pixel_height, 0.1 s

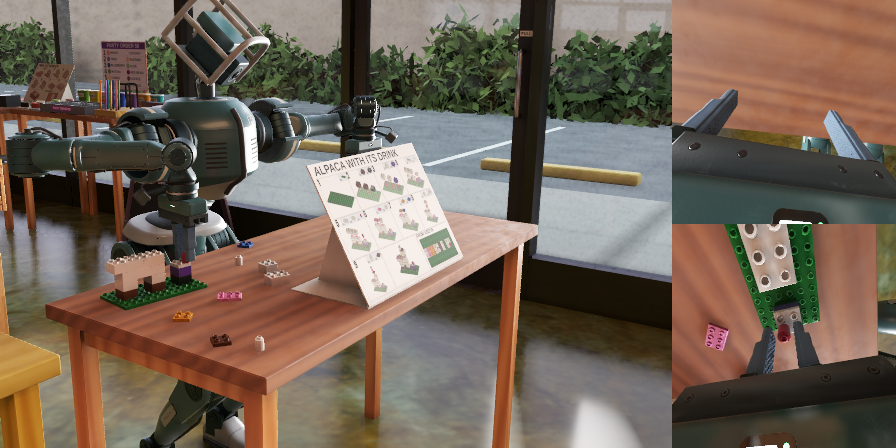R -310 433 1467, 1 100 2, -72 -1 70, 24. L 79 386 2041, -1 100 1, -64 0 -77, 110. Base. Camera 503, 0 24 97, 100 -1 0

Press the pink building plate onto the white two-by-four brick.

R185245088500503500500 L362181117 B500500500
